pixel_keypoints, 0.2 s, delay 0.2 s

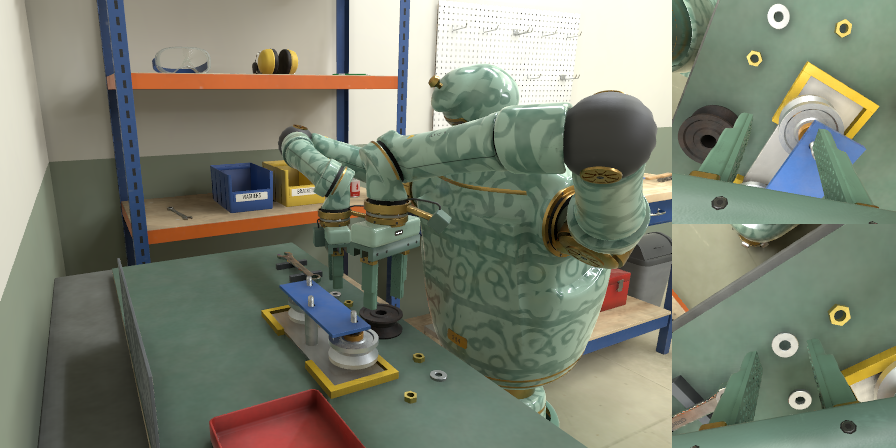R -1 116 1060, 2 97 26, 17 25 -95, 41. L 75 111 780, -1 97 26, -72 17 -68, 54. Base. Camera 446, 0 -97 -26

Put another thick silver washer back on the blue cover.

R498498500496572500501587500 L596559469585682469599658471
